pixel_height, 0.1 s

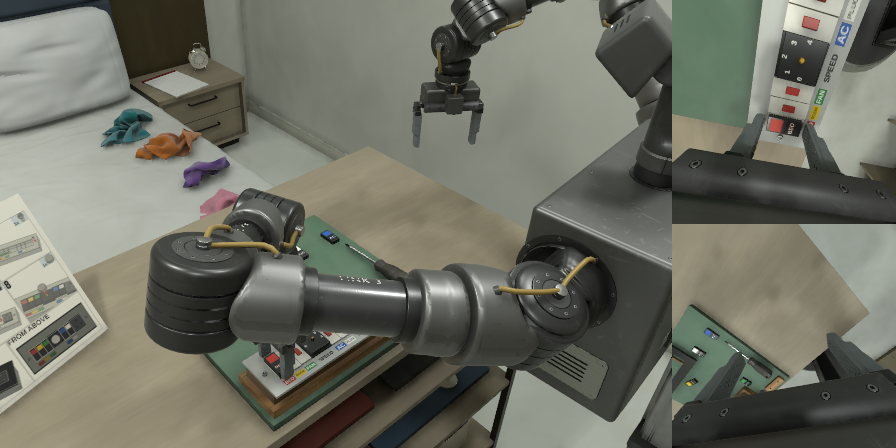R 231 596 1134, 0 100 0, 99 0 12, 110. L -98 765 674, 0 100 0, 66 0 -75, 52. Base. Camera 848, 0 59 81, 100 0 0

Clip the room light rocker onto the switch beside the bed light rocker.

R443138251 L274351096500498500506 B500500500
